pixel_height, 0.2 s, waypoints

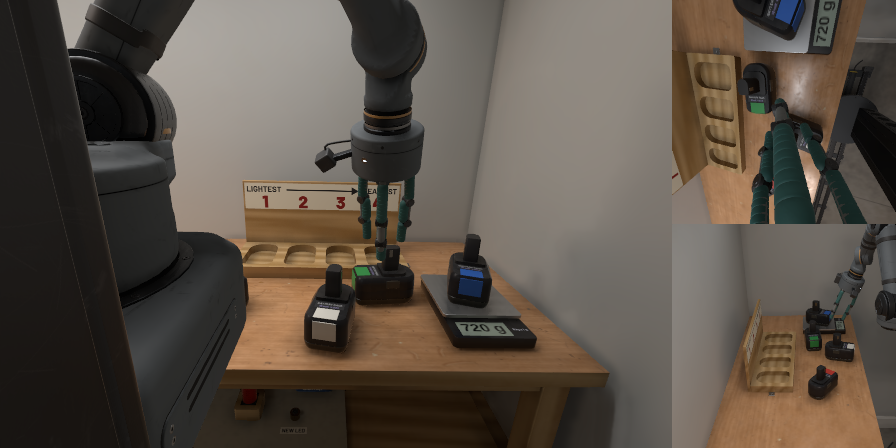R 86 184 508, 9 94 33, 74 16 -65, 54. Base. Camera 363, 1 30 95, 100 -2 0

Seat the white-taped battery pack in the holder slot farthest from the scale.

R354247169499502501500 B500500500
